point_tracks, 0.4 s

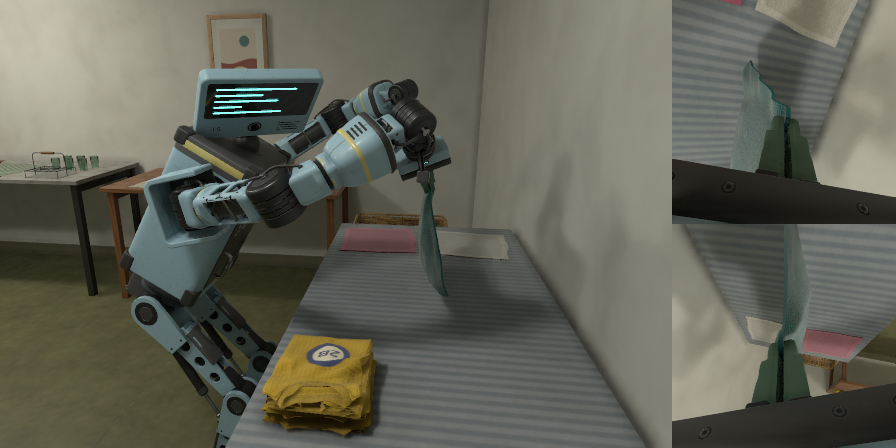R 213 -87 1103, 29 56 77, -93 34 10, 3. L 280 -213 1510, 36 91 22, 92 -30 -24, 3. Base. Camera 1388, -1 -96 -29
0: (419.2, 150.0, 1.010)
1: (432.1, 183.7, 1.102)
2: (422.7, 187.1, 1.104)
10: (411.5, 119.3, 1.484)
11: (427.2, 154.4, 1.507)
12: (420.2, 156.8, 1.513)
base: (0.000, 0.000, 0.000)

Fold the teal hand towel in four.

0: (419.2, 149.8, 1.010)
1: (431.5, 183.8, 1.102)
2: (423.2, 186.8, 1.104)
10: (411.5, 119.2, 1.484)
11: (426.7, 154.5, 1.508)
12: (420.6, 156.6, 1.512)
